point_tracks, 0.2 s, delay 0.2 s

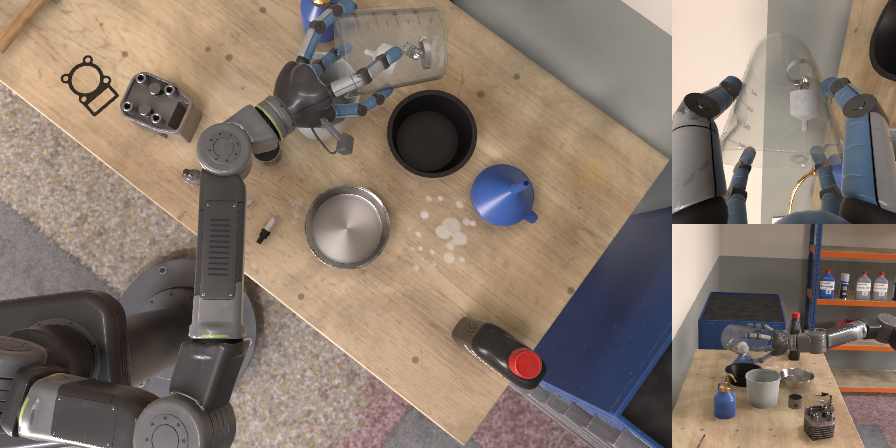R 41 -250 766, 76 -62 19, -47 -34 81, 118, tips 0 -71 149, 67 -2 150, 1 62 149, -66 -2 149. Camera 1807, 0 -10 -99
0: (299.1, 99.0, 0.744)
1: (389.1, 55.1, 0.710)
2: (340.2, 48.4, 0.822)
3: (0.000, -0.071, 0.149)
4: (0.067, -0.002, 0.150)
5: (0.001, 0.062, 0.149)
6: (-0.066, -0.002, 0.149)

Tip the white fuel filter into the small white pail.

0: (297.9, 89.0, 0.724)
1: (384.1, 38.7, 0.711)
2: (344.5, 63.6, 0.822)
3: (0.003, -0.044, 0.150)
4: (0.024, -0.009, 0.145)
5: (-0.004, 0.032, 0.149)
6: (-0.032, 0.000, 0.149)
